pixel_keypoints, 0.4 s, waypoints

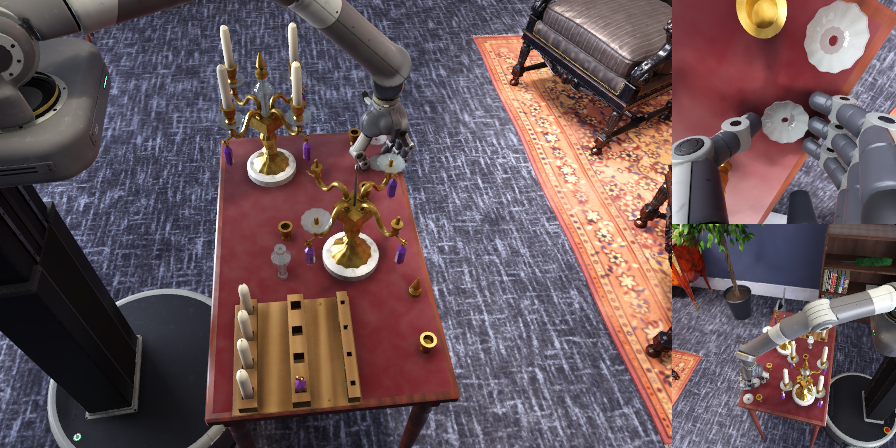R 111 -166 1293, -2 63 78, 90 -33 29, 53, tips 0 -38 175, 30 36 177, 0 38 178, -30 35 177. Base. Camera 917, 2 -63 -78

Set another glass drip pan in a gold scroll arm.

R547344495532405496552394493t500504499i500499500m500494500r500499500 B500500500
